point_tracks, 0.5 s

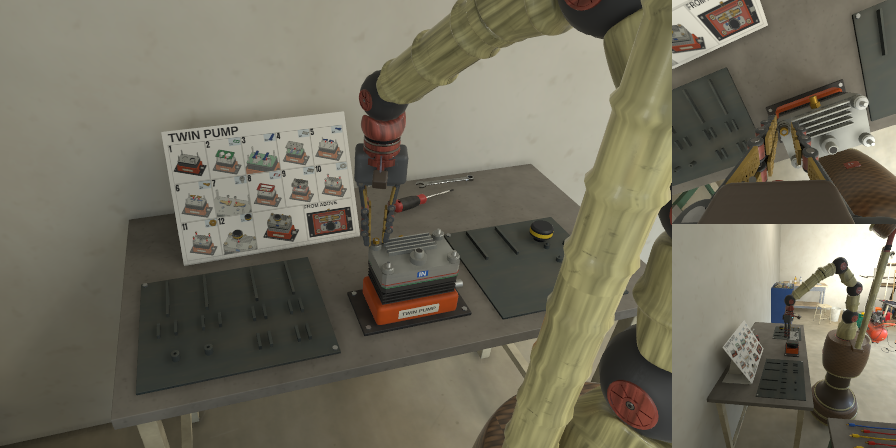R 79 15 1020, 0 81 59, 100 3 -4, 22. Base. Camera 1582, 0 -81 -59
0: (378.8, 177.4, 0.950)
1: (364.7, 230.3, 1.021)
2: (386.4, 231.1, 1.020)
base: (0.000, 0.000, 0.000)

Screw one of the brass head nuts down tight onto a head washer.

0: (376.0, 178.7, 0.947)
1: (368.4, 237.9, 1.002)
2: (376.8, 226.2, 1.032)
